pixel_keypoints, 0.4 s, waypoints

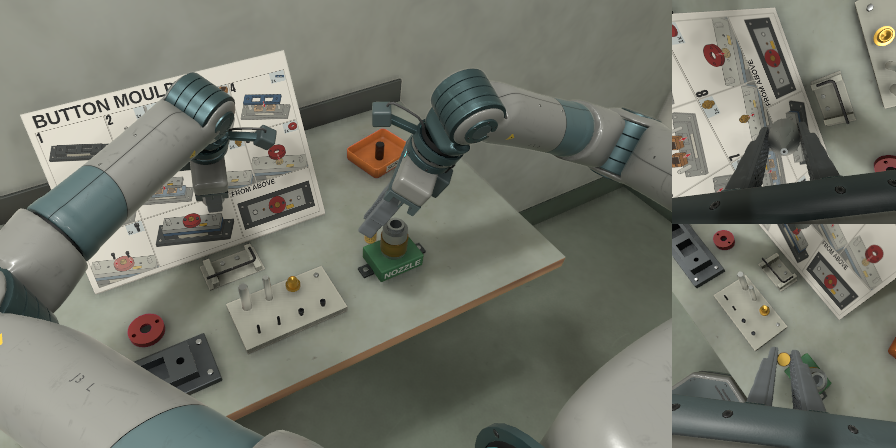R 55 -2 831, -40 53 75, 32 -69 65, 18. L -208 -54 907, -15 35 93, 18 93 -32, 41. Base. Camera 761, -1 -69 -72

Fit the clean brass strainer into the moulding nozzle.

R599392544558468547563450539 L372403499378459507377443492 B500500500
